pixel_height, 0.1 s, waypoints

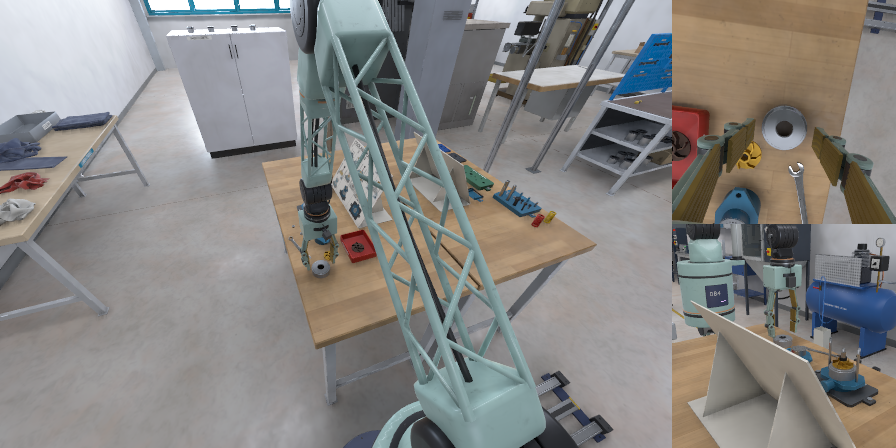R -62 793 672, 0 100 0, -94 0 -33, 90. Camera 858, 0 66 75, 100 0 0

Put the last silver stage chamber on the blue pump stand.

R319260059500500500500
